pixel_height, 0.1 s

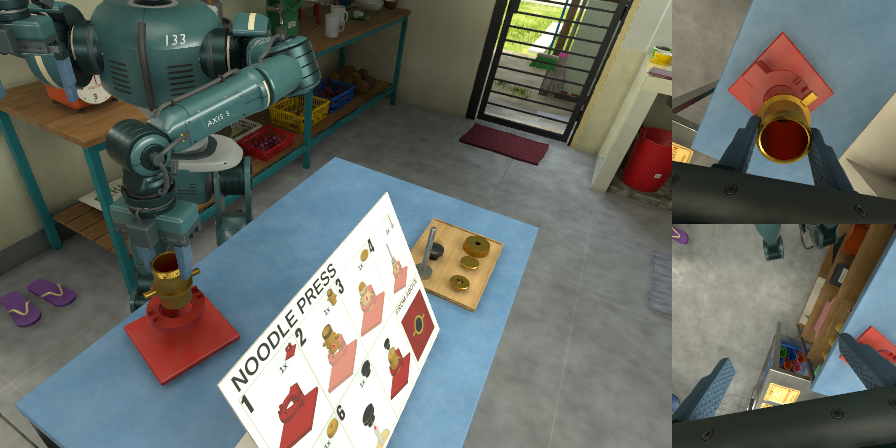R -499 314 733, 0 100 0, 100 0 5, 110. L -230 487 499, 1 100 0, 97 -1 -23, 49. Base. Camera 662, 4 61 79, 100 -7 0

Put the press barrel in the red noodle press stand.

R034091349 L167266174500500500490 B500500500
